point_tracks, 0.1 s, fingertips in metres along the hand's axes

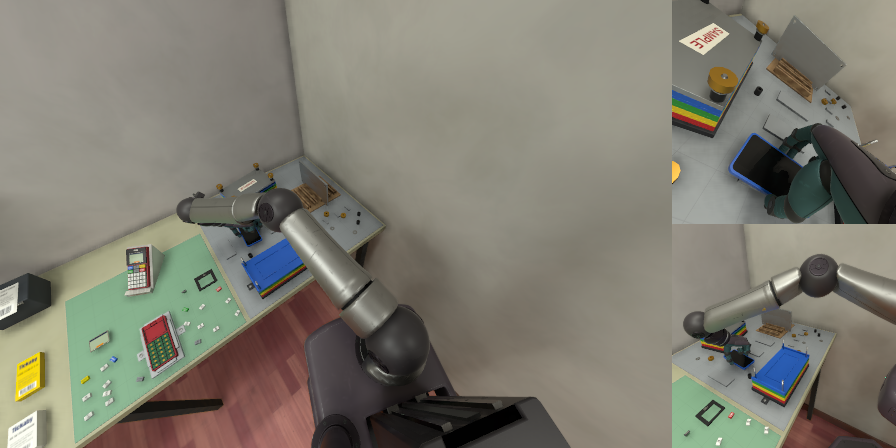R -345 25 880, 0 60 80, 83 -44 34, 57, tips 15 11 124, 24 83 125, 6 83 125, -10 40 62, -21 40 55. Base. Camera 1598, 0 -60 -80
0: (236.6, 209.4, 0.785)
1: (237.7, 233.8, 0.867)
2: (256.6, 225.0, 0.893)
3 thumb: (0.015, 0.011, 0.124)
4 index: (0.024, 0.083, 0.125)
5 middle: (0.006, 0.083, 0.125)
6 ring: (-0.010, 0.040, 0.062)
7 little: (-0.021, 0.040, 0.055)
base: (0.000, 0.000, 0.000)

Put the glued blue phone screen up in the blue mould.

0: (231.4, 199.8, 0.744)
1: (235.8, 226.6, 0.827)
2: (250.4, 217.3, 0.853)
3 thumb: (0.016, 0.032, 0.121)
4 index: (0.023, 0.073, 0.125)
5 middle: (0.006, 0.072, 0.123)
6 ring: (-0.010, 0.040, 0.059)
